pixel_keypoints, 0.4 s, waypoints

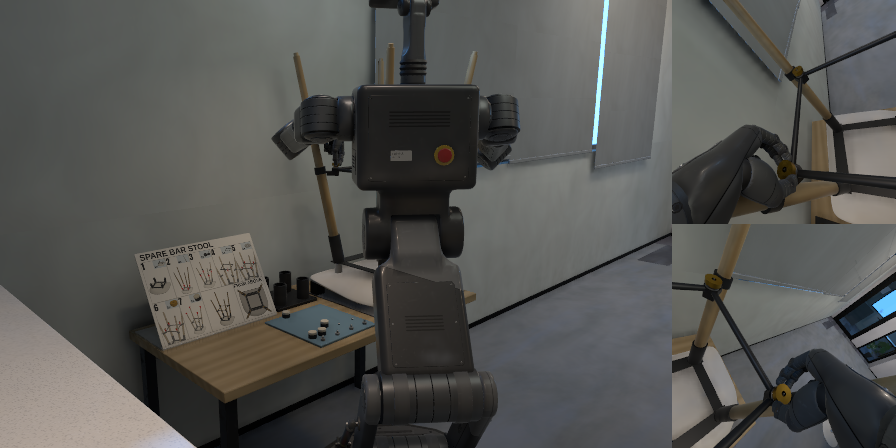R 345 -225 2106, 3 98 20, 35 -20 92, 21, tips 14 31 124, 24 65 125, 7 68 125, -9 40 60, -21 40 55. L 2 -225 2116, -4 98 19, -25 18 -95, 20, tips 18 -32 123, 23 -65 125, 6 -68 124, -10 -40 62, -21 -40 55. Base. Camera 1266, 0 -98 -21

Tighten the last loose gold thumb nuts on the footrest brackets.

R593357500590408499596405502t500499500i500501500m500501500r500500501l500500501 L501358500496408499502406502t500501500i500498500m500499500r500500501l500501500 B500500500
